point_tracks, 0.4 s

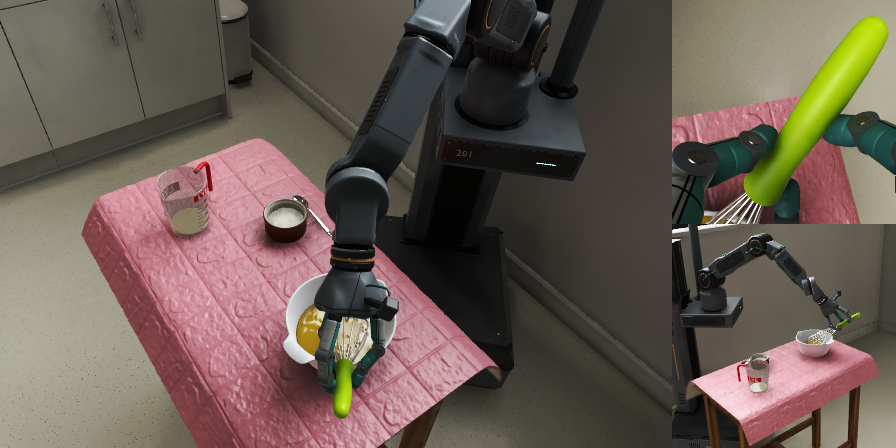R 13 207 744, -6 99 9, -100 -6 0, 37, tips 0 -13 149, 28 19 146, -28 18 146. Camera 829, 4 -69 -72
0: (349.5, 288.2, 0.733)
1: (364.9, 375.6, 0.744)
2: (323.5, 373.2, 0.744)
3: (0.000, -0.013, 0.149)
4: (0.028, 0.019, 0.146)
5: (-0.028, 0.018, 0.146)

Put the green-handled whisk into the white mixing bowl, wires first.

0: (349.3, 288.9, 0.740)
1: (359.3, 376.4, 0.746)
2: (329.3, 374.7, 0.746)
3: (0.000, 0.006, 0.139)
4: (0.023, 0.004, 0.143)
5: (-0.024, 0.004, 0.143)
